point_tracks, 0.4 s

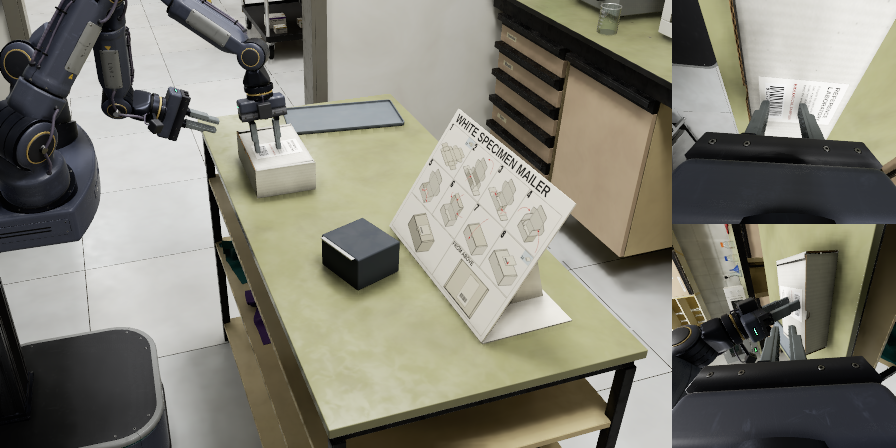R -292 -234 1802, 87 20 44, -38 84 38, 12. L -167 -191 1869, 12 92 38, 95 -21 22, 41. Base. Camera 1740, 0 -85 -53
0: (161.7, 110.3, 1.749)
1: (213.5, 117.5, 1.796)
2: (209.2, 129.6, 1.809)
10: (259.2, 96.6, 1.823)
11: (278.8, 142.4, 1.875)
12: (254.5, 147.1, 1.862)
base: (0.000, 0.000, 0.000)

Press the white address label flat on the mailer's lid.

0: (161.7, 110.3, 1.749)
1: (213.5, 117.5, 1.796)
2: (209.1, 129.6, 1.808)
10: (257.3, 74.4, 1.818)
11: (277.2, 120.8, 1.871)
12: (253.0, 125.4, 1.857)
